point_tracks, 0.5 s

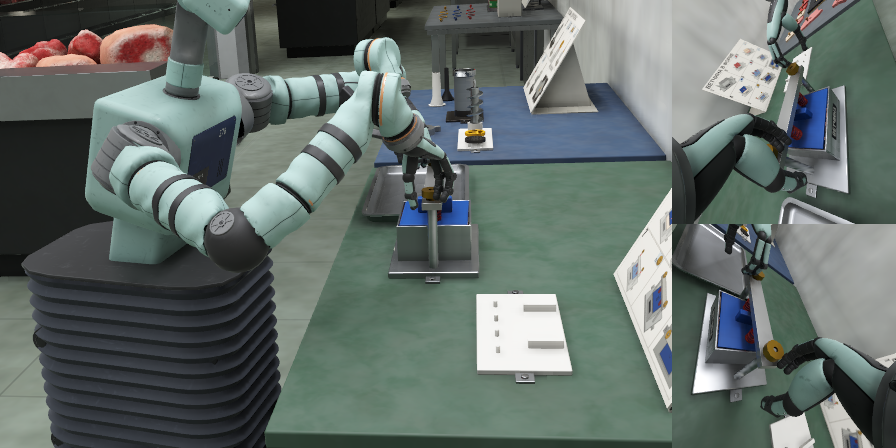R 144 -41 1411, 7 95 32, 80 -24 55, 42, tips 13 13 105, 20 66 105, 5 68 105. L 138 -118 1649, 7 95 31, -60 -21 77, 40, tips 13 -13 105, 20 -65 105, 5 -67 105. Base. Camera 558, -6 -95 -31
0: (423.2, 122.6, 1.373)
1: (411.3, 201.8, 1.394)
2: (440.4, 192.9, 1.428)
3: (0.013, 0.013, 0.105)
4: (0.020, 0.066, 0.105)
5: (0.005, 0.068, 0.105)
10: (406.7, 94.3, 1.611)
11: (399.0, 156.5, 1.672)
12: (420.6, 161.5, 1.626)
13: (0.013, -0.013, 0.105)
14: (0.020, -0.065, 0.105)
15: (0.005, -0.067, 0.105)
base: (0.000, 0.000, 0.000)

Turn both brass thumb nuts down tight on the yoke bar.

0: (403.8, 117.8, 1.421)
1: (392.9, 194.3, 1.443)
2: (420.5, 186.3, 1.475)
4: (0.020, 0.065, 0.105)
5: (0.005, 0.066, 0.106)
10: (434.1, 90.0, 1.640)
11: (425.2, 151.2, 1.701)
12: (447.2, 156.2, 1.655)
15: (0.006, -0.066, 0.106)
